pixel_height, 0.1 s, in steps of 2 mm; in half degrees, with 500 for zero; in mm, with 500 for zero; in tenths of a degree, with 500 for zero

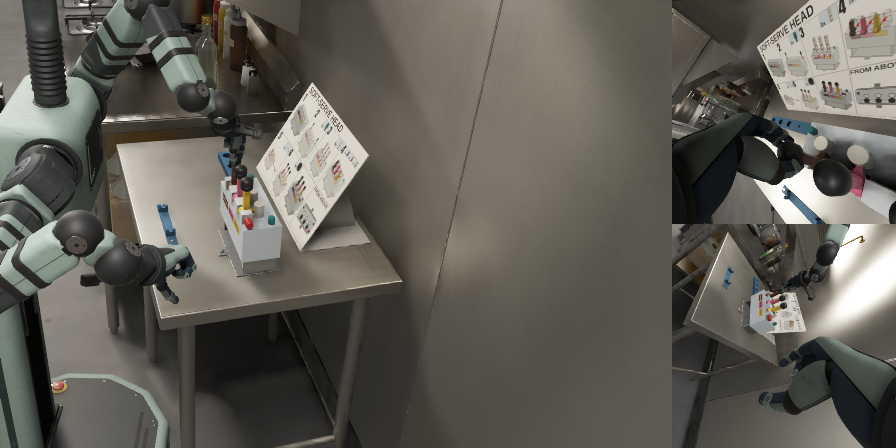R -186 837 1014, 33 93 19, 23 -28 93, 28, tips 13 11 104, 13 67 106, 5 37 62, -8 34 55. L -147 871 1536, 0 100 1, -14 1 -99, 21, tips 14 -23 104, 19 -56 105, 4 -57 104, -9 -34 52. Base. Camera 1954, 6 56 83, 99 -10 0

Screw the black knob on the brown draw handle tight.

R179283559500500500501t500500500i500499500m500500499r500500500 L234157542500552500485t500482494i499511497m501509498r500500499 B500500500
